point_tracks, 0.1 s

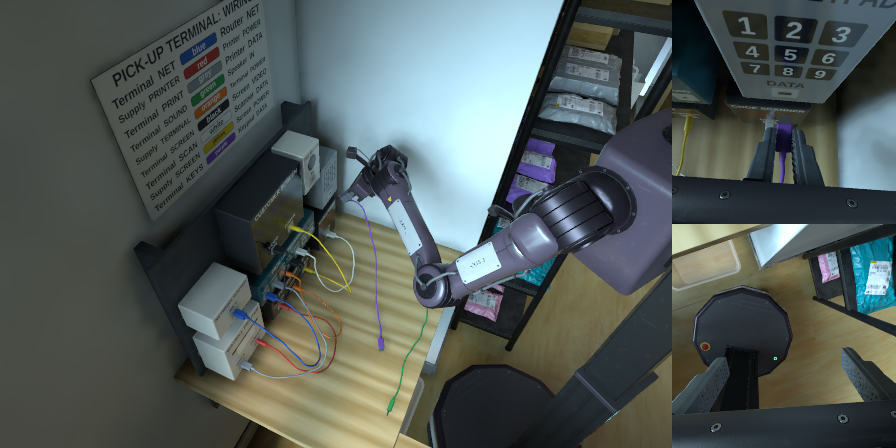R 507 91 1290, 13 60 79, 61 -67 41, 110. L 32 -82 1308, -52 37 77, 43 -66 62, 15. Base. Camera 1110, 0 -69 -73
0: (520.8, 230.2, 1.195)
1: (502.1, 271.2, 1.263)
2: (522.7, 239.3, 1.317)
10: (370.1, 176.0, 1.215)
11: (348.4, 191.1, 1.318)
12: (343.4, 198.5, 1.297)
base: (0.000, 0.000, 0.000)

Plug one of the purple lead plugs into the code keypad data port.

0: (520.8, 230.1, 1.195)
1: (502.1, 271.2, 1.263)
2: (522.7, 239.2, 1.317)
10: (368.4, 175.4, 1.216)
11: (345.9, 192.0, 1.314)
12: (342.9, 196.4, 1.302)
